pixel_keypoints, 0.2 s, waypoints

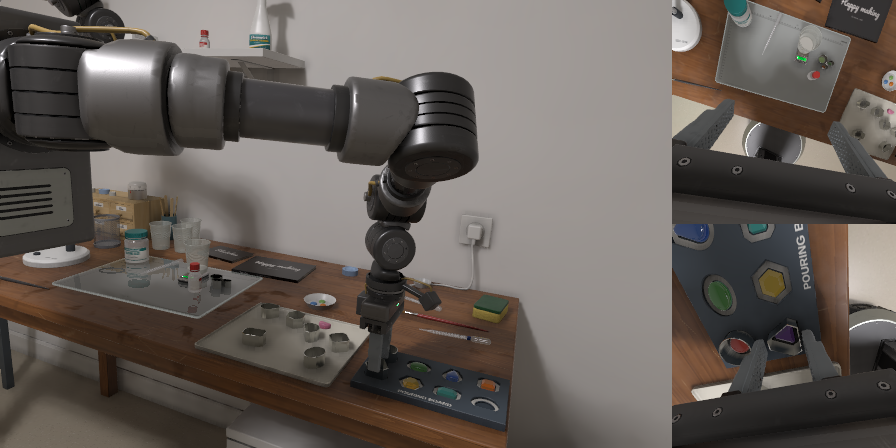R 76 236 806, -6 97 23, -39 18 -90, 42. L -469 -209 1005, 1 89 46, 96 12 -26, 110. Base. Camera 1209, 6 -97 -22

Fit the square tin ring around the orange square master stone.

R542587513540670513532694512 L276274500 B500500500
